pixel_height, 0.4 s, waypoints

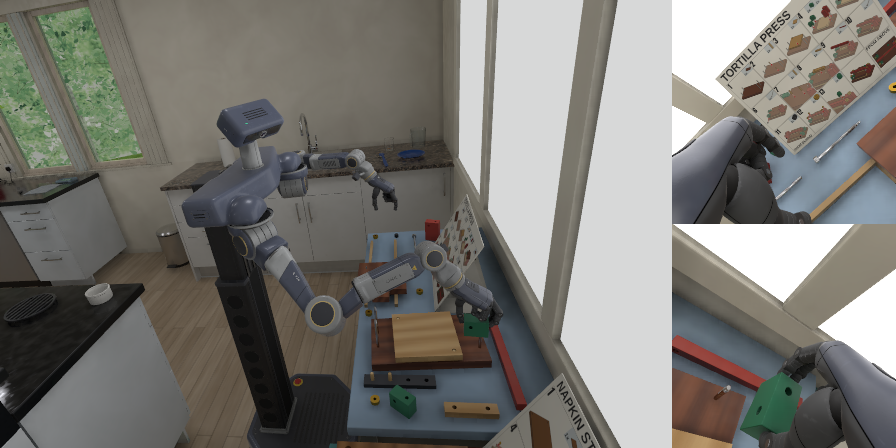R 286 714 794, 1 100 -1, 97 -1 -26, 57, tips 15 11 124, 24 83 125, 6 83 125, -10 42 56, -22 41 51. L 125 642 1437, 0 100 0, -95 0 32, 43, tips 15 -7 125, 15 -87 125, 6 -43 74, -10 -40 66, -22 -39 59. Base. Camera 887, -6 43 90, 99 13 0

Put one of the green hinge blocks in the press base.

R470293197499487501486t501521497i499490499m499488498r500500500l500500500 L385207244500500500499t501500500i500500500m500500500r500500500l500500500 B500500500
